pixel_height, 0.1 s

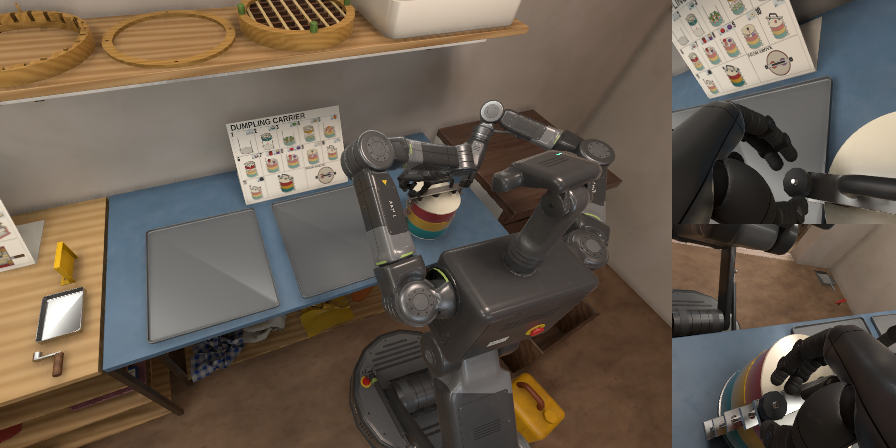R 483 783 840, -1 100 0, -46 -1 -89, 31, tips 15 24 125, 24 70 125, 6 70 125, -10 40 66, -21 39 59. L 292 783 780, 0 100 0, 79 0 -61, 31, tips 15 -24 124, 24 -70 125, 6 -70 125, -10 -40 66, -21 -39 60. Base. Camera 985, 4 78 63, 100 -5 0

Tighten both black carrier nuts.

R464180196500472499501t500500500i500500501m500500500r500500500l500500500 L412191196499471500501t500500500i500500500m500500500l500500500 B500500500
